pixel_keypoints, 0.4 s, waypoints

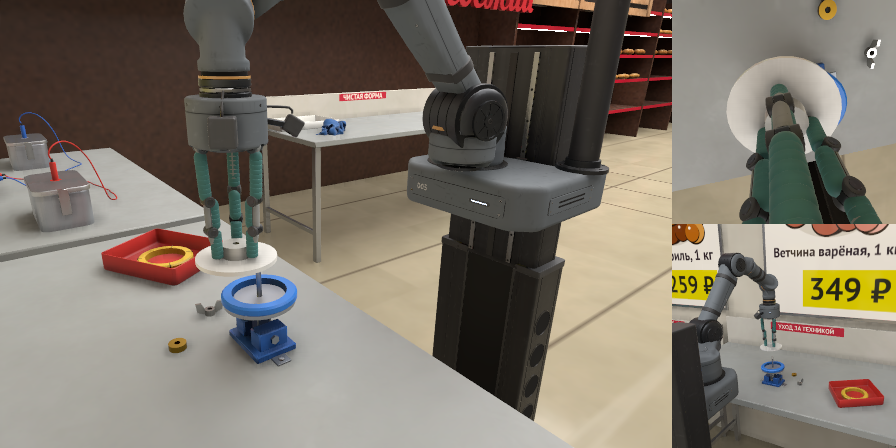R -139 28 652, -1 94 33, -92 -14 36, 37. Base. Camera 444, 1 -94 -34

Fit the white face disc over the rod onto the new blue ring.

R416402581435523580405516576 B500501500
